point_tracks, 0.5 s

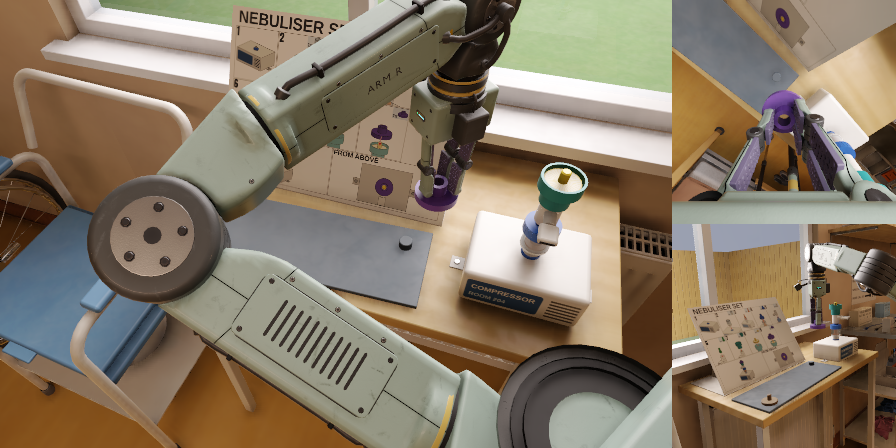R 138 -60 649, 3 64 77, 91 -34 25, 23. Camera 647, -4 -64 -77
0: (451.3, 104.8, 0.557)
1: (423.7, 183.7, 0.644)
2: (451.1, 173.5, 0.655)

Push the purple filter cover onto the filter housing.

0: (553.5, 44.9, 0.473)
1: (514.6, 142.1, 0.563)
2: (528.5, 137.0, 0.568)
